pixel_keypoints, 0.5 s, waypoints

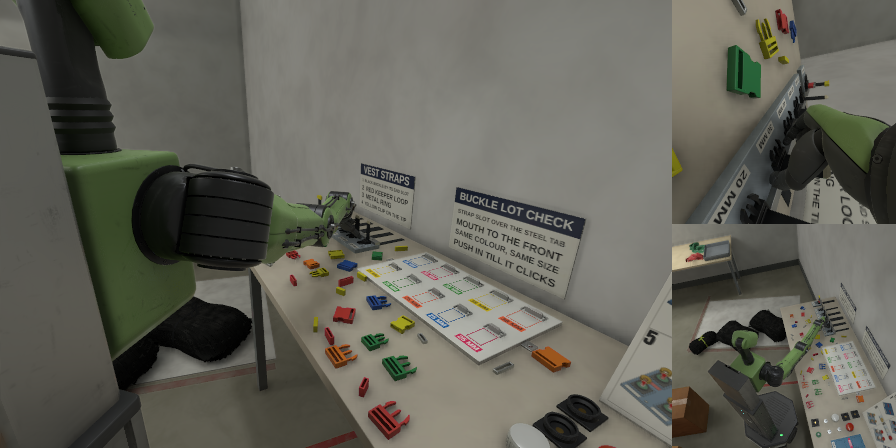R 64 34 1191, 59 60 54, -49 -27 83, 30, tips 14 16 124, 15 79 125, 6 43 72, -10 40 63. Base. Camera 439, 1 -95 -32

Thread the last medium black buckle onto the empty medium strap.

R497478497521513494512506501t500500500i500499500m500500502r500500502 B500500500
